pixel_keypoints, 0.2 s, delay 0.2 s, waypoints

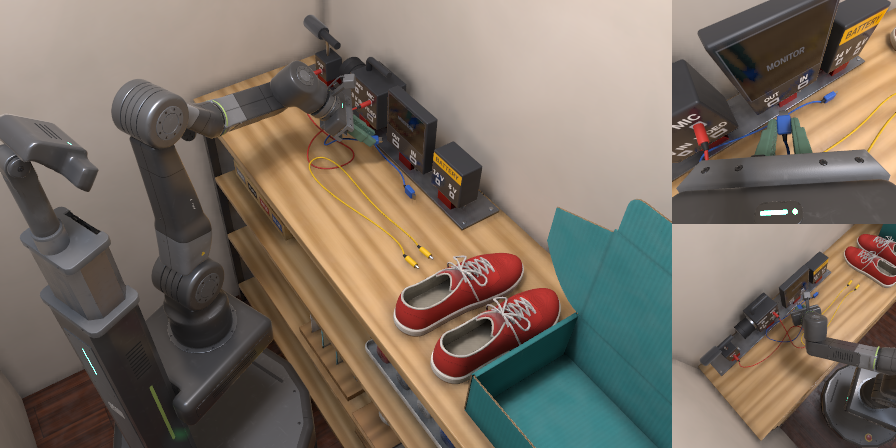R 76 -200 1572, 73 44 52, 4 74 -67, 20. Camera 1110, -3 -68 -73

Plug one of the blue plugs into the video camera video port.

R489328512523353519526361528
